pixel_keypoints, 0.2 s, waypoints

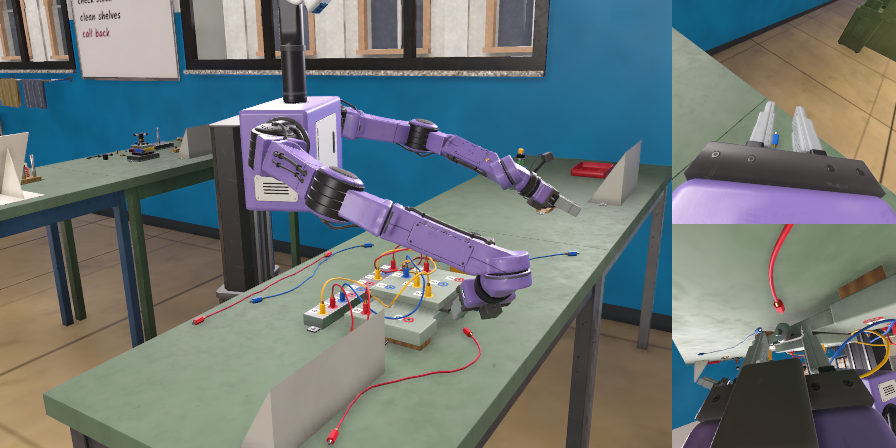R 272 175 1285, -13 45 88, -98 9 -19, 48. L 639 -42 1705, 88 46 11, -4 29 -96, 27. Base. Camera 605, -3 -96 -29

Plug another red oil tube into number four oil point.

R653602502642631500621636503 L696445500 B500500500
